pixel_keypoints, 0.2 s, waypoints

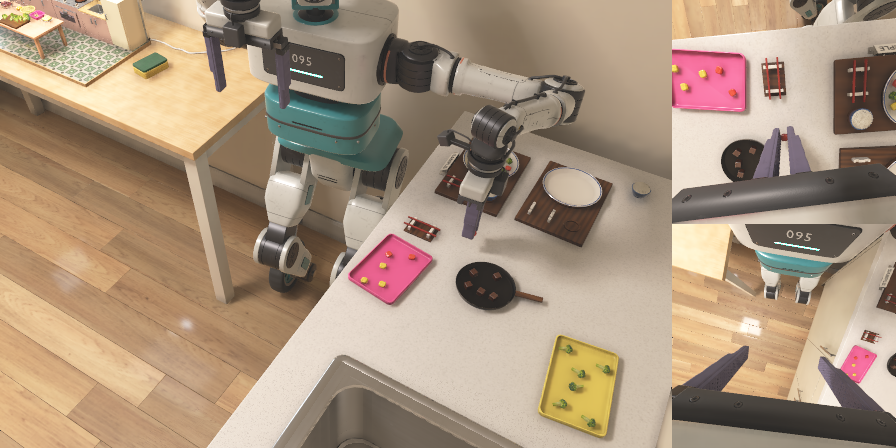R -162 -254 1215, 1 68 73, 92 29 -28, 128. L 273 10 1278, 0 69 73, 46 -64 61, 13. Base. Camera 991, 0 -68 -73

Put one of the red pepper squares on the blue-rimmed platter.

R409218500383289500450315500 L666427510656485508653497511 B500500500
